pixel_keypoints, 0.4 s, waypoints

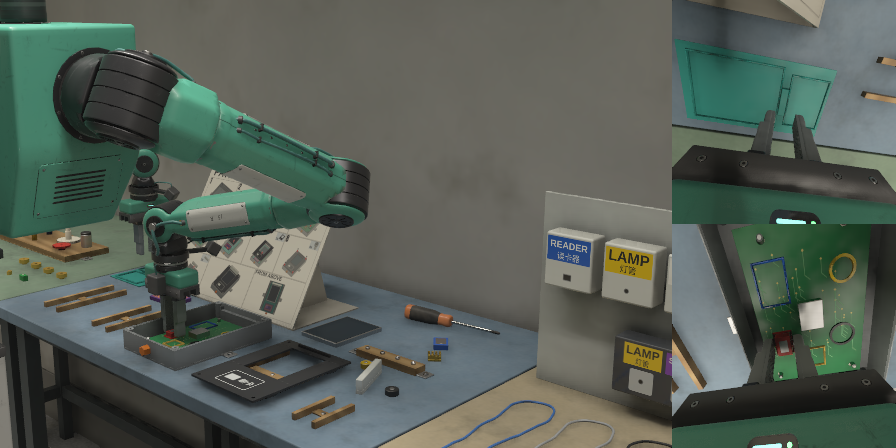R -308 198 1776, 1 97 24, 71 16 -68, 24. L -448 57 2199, -1 97 24, -70 17 -70, 23. Base. Camera 638, 0 -97 -23

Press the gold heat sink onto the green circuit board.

R347532492344619492358627492 L309461500 B500500500
